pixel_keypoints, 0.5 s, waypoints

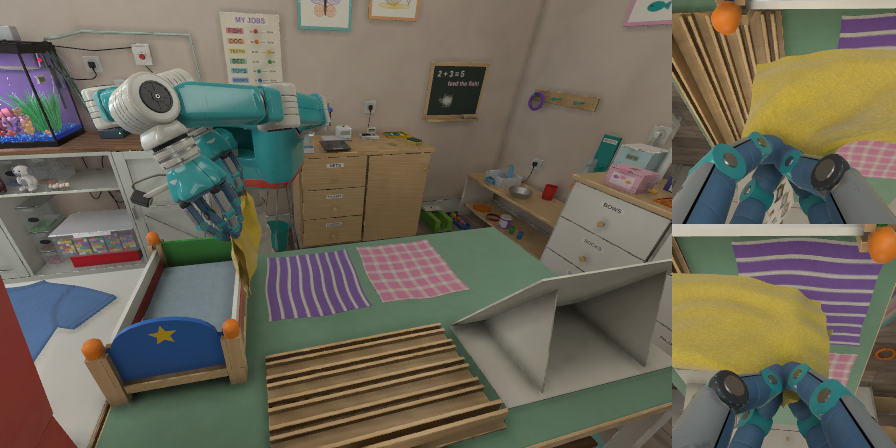R -218 -72 658, 40 81 43, 52 -59 62, 2, tips 0 -5 124, 5 0 126, 0 10 124, -9 0 125. L -178 11 510, 40 81 42, -76 3 65, 0, tips 0 1 123, 9 0 125, 0 -9 126, -11 0 124. Base. Camera 546, 3 -87 -50

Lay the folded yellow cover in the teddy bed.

R375425560403495562408490555t500524482i464500470m500465472r535500471 L363476581399558576406559578t500477482i465500472m500538470r534500474 B500500500
